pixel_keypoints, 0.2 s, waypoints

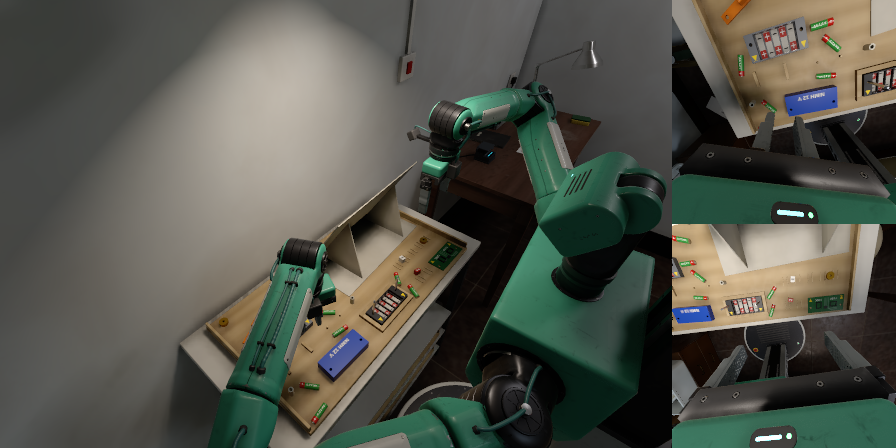R 253 -70 901, 1 76 65, 62 -52 59, 110. L -58 222 788, 1 76 65, 92 -27 30, 27. Camera 882, -1 -76 -65

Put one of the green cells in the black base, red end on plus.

R605397500584477500607441500 L472635491485681484465683499
